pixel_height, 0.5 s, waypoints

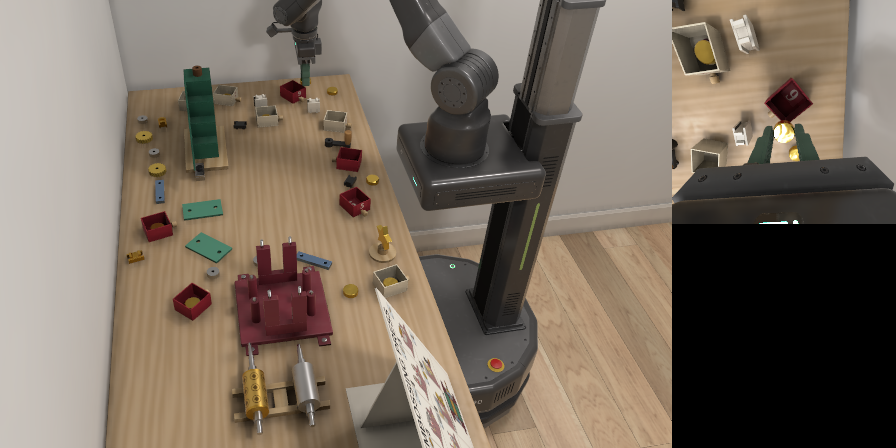R -68 1031 1752, 0 100 0, -14 0 99, 30. Base. Camera 1097, 1 67 74, 100 -2 0

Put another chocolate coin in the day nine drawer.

R291078060501501500497 B500500500
